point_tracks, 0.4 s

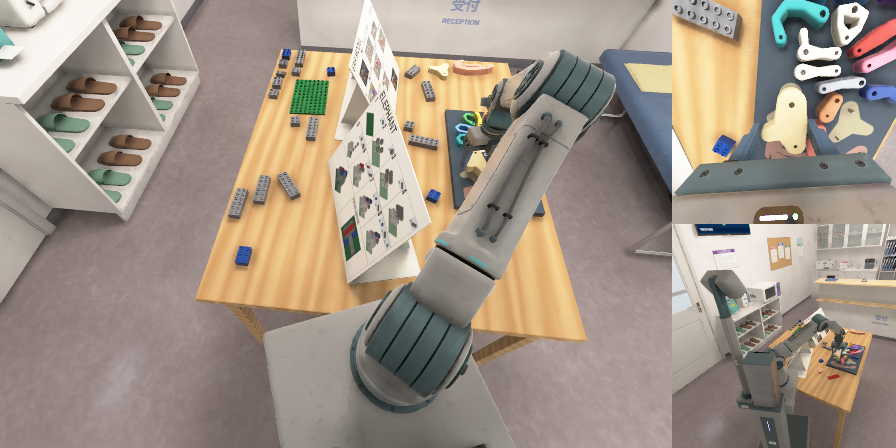R 408 -180 958, 0 53 85, 99 -11 8, 64. Base. Head -16 58. Camera 789, 0 -53 -85
0: (491.6, 129.5, 0.857)
1: (461.1, 162.9, 0.955)
2: (488.7, 160.0, 0.961)
base: (0.000, 0.000, 0.000)
head: (-0.279, 1.013)

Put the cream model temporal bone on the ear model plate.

0: (490.9, 129.7, 0.859)
1: (462.3, 162.7, 0.958)
2: (486.7, 160.1, 0.963)
